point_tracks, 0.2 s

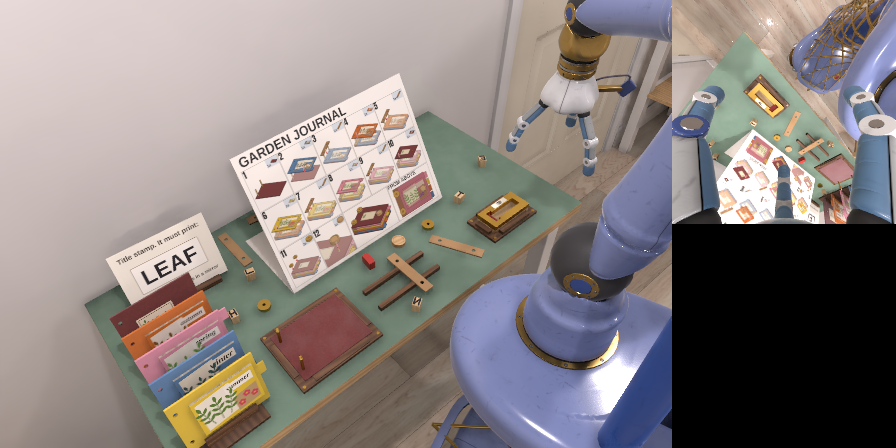R 401 -146 1008, 8 69 72, -56 63 -54, 142, tips 0 -79 147, 69 40 147, -69 40 147. Base. Camera 908, -8 -69 -72
0: (570.7, 85.6, 0.921)
1: (570.3, 119.3, 1.052)
2: (539.7, 168.6, 0.964)
3: (0.000, -0.079, 0.147)
4: (0.069, 0.040, 0.147)
5: (-0.069, 0.040, 0.147)
base: (0.000, 0.000, 0.000)

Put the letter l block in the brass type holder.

0: (553.6, 93.2, 0.920)
1: (554.6, 129.2, 1.044)
2: (524.2, 172.2, 0.969)
3: (0.000, -0.068, 0.147)
4: (0.059, 0.034, 0.147)
5: (-0.059, 0.034, 0.147)
